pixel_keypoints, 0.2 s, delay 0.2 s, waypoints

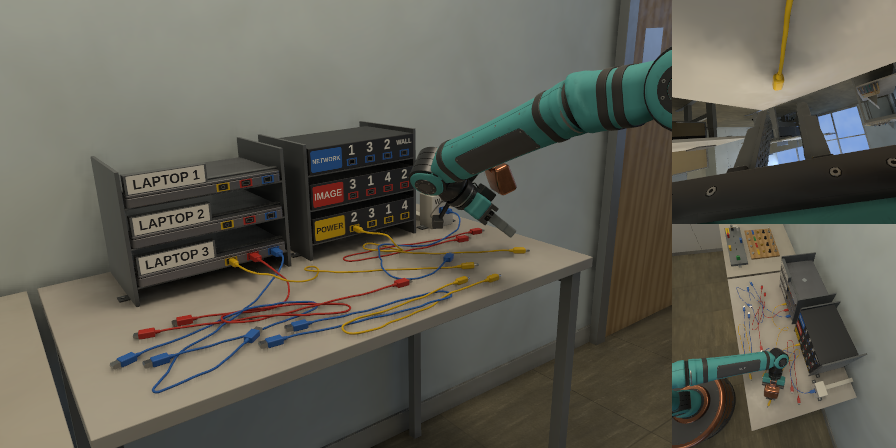R 382 10 1288, 79 55 28, -13 -29 95, 28. Camera 471, -5 -95 -30

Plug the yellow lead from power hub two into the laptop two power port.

R631466503674515502665506502
